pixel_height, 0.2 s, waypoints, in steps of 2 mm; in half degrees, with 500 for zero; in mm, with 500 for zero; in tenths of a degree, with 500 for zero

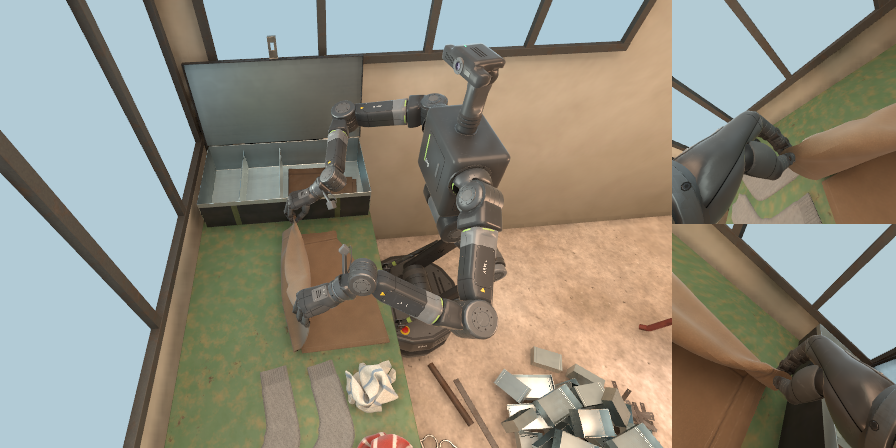R -153 1009 862, -24 97 -4, -95 -24 -18, 0, tips 19 41 123, 21 57 127, 7 54 127, -12 47 122, -28 49 110. L -84 911 443, -23 97 -4, 95 24 18, 0, tips 19 -40 123, 21 -55 127, 7 -50 125, -12 -47 122, -28 -49 109. Base. Camera 1933, 0 77 64, 100 0 0

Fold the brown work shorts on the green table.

R299219460500501501500t502534481i499474488m499486493r500500500l500500500 L316311508500501501500t502465481i498525488m498511494r500499500l500499500 B500500500
